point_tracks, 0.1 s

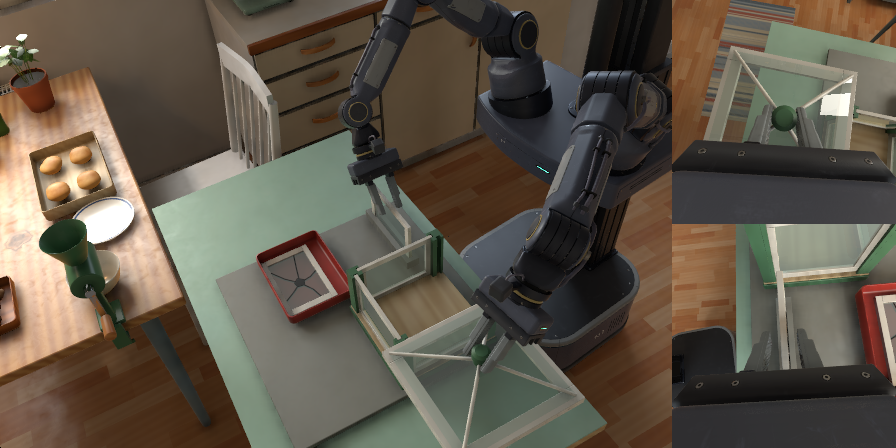R 121 -41 1419, 36 92 18, -89 39 -24, 32. L 225 208 978, -41 83 38, -55 -56 62, 29. Camera 1131, -11 -68 -72
0: (370.1, 155.5, 1.397)
1: (398.4, 200.5, 1.425)
2: (378.3, 209.4, 1.413)
10: (519.0, 295.6, 0.932)
11: (468.2, 345.0, 0.993)
12: (489.9, 366.6, 0.963)

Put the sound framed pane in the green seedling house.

0: (370.9, 157.8, 1.398)
1: (399.0, 202.9, 1.426)
2: (378.9, 211.7, 1.413)
10: (519.1, 295.1, 0.932)
11: (474.5, 350.8, 0.984)
12: (483.5, 359.7, 0.971)
